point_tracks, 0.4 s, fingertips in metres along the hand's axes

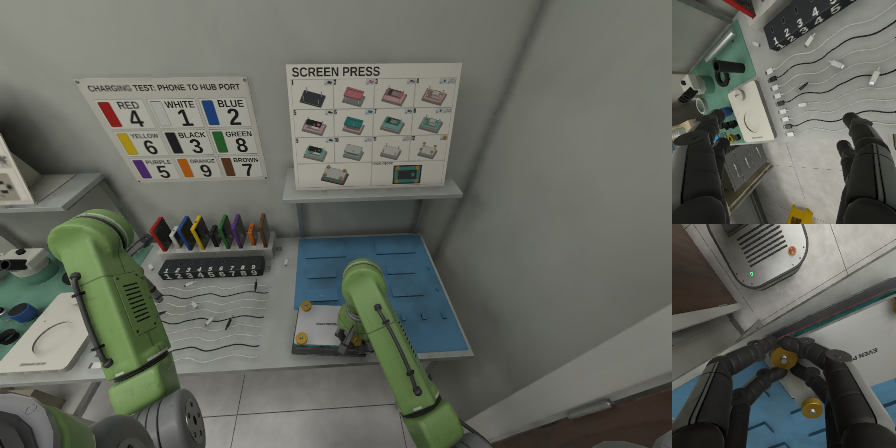R 51 298 637, -1 74 67, -90 -30 32, 3, tips 18 -15 147, 18 4 143, -18 15 146, -18 -4 143. L -489 148 569, -46 49 74, 81 57 13, 126, tips 18 74 147, 18 -74 146, -18 -74 146, -18 74 147. Base. Camera 717, 0 -74 -67
0: (357.8, 316.0, 0.557)
1: (358.8, 341.0, 0.634)
2: (350.7, 337.1, 0.641)
3 thumb: (0.018, -0.015, 0.147)
4 index: (0.018, 0.004, 0.143)
5 middle: (-0.018, 0.015, 0.146)
6 ring: (-0.018, -0.004, 0.143)
10: (111.2, 268.6, 0.481)
11: (150.8, 304.1, 0.579)
12: (92.0, 270.1, 0.560)
13 thumb: (0.018, 0.074, 0.147)
14 index: (0.018, -0.074, 0.146)
15 middle: (-0.018, -0.074, 0.146)
16 ring: (-0.018, 0.074, 0.147)
base: (0.000, 0.000, 0.000)

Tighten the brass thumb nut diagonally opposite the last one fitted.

0: (358.6, 315.5, 0.556)
1: (359.0, 341.6, 0.631)
2: (352.0, 334.9, 0.644)
4 index: (0.018, 0.005, 0.143)
6 ring: (-0.018, -0.005, 0.143)
10: (111.2, 268.7, 0.481)
11: (150.8, 304.1, 0.579)
12: (92.0, 270.1, 0.560)
15 middle: (-0.018, -0.074, 0.147)
